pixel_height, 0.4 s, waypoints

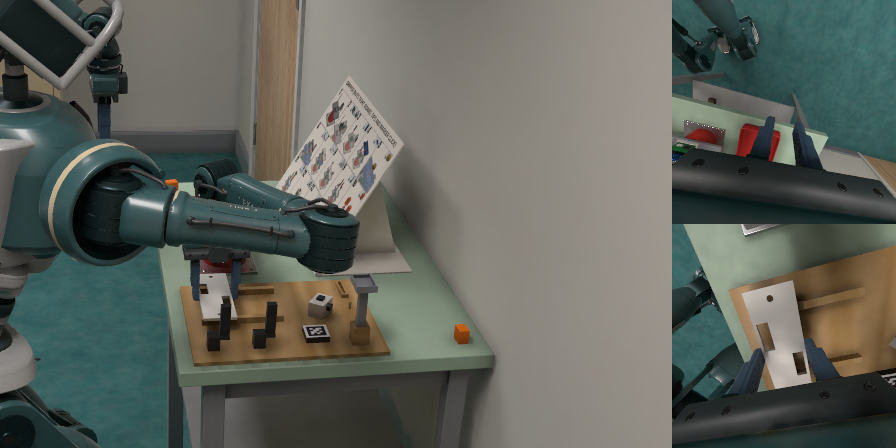R -149 895 1657, 0 100 0, 98 0 21, 56. L -407 744 2018, -1 100 0, -27 0 96, 26. Base. Camera 930, 3 41 91, 100 -7 0

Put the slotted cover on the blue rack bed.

R219205169500500500490 L103128186 B500500500
